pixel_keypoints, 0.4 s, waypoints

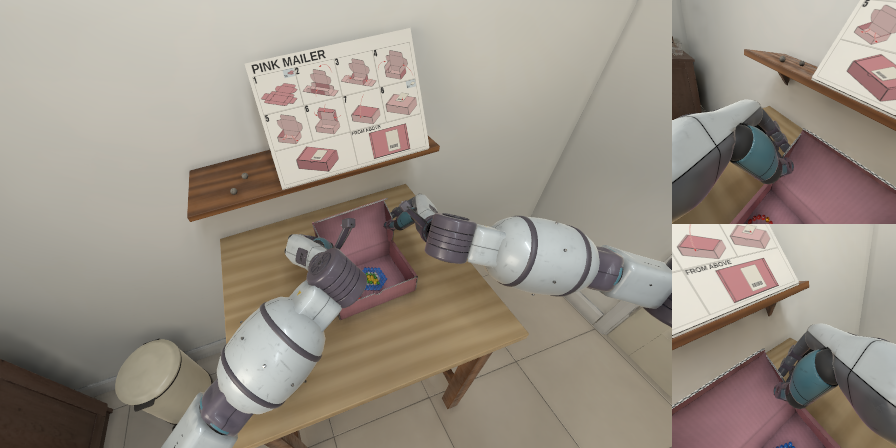R 155 -8 822, -51 25 82, 54 -65 54, 8, tips 24 42 153, 29 76 156, 6 65 153. L -42 53 784, 29 -2 96, 95 15 -28, 7, tips 23 -44 153, 29 -76 156, 6 -66 153. Base. Camera 1551, -11 -69 -71

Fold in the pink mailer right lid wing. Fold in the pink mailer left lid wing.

R594469508556501495563483512t497490500i501506497m500516501 L457536501487534493469528504t498510500i500494497m500485501 B500500500
